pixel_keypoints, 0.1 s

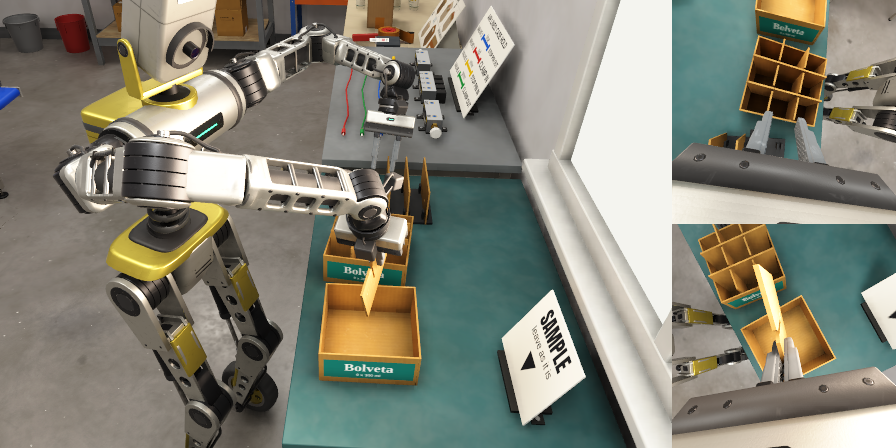R 73 60 975, 16 50 85, 94 19 -28, 3. L 111 -138 1277, -15 98 15, -98 -17 9, 32. Base. Camera 875, 1 -79 -61

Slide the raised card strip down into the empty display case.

R543491516540552503549555505 L555331516538403529559407530
